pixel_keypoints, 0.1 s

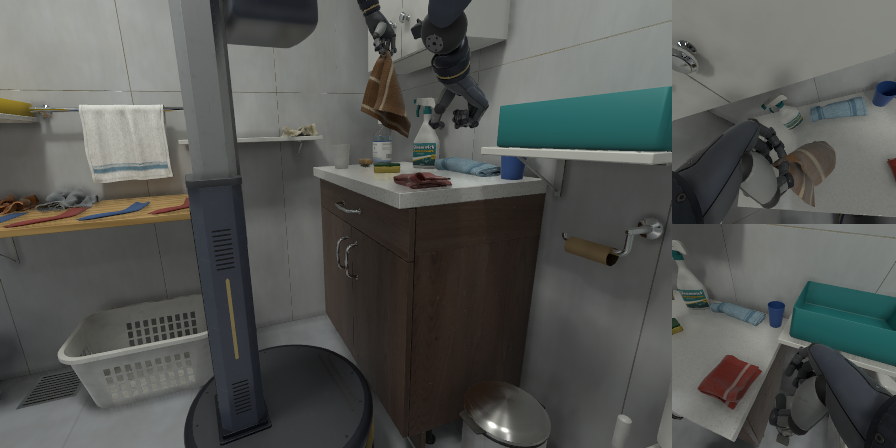R 244 -203 721, -14 72 68, 94 -11 31, 16, tips 17 25 107, 17 68 108, 7 44 74, -10 40 66, -22 39 59. L 161 -555 1098, -5 100 2, -74 -2 -67, 0, tips 18 -38 106, 20 -54 107, 7 -45 62, -10 -43 56, -22 -42 51. Base. Camera 1000, -3 -97 -26

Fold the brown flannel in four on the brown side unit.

R633275500602360498618359501t500500499i500500500m500500499r500501500l500500500 L539193535536243528541248536t501490494i501508496m500500501r500500500l500500500
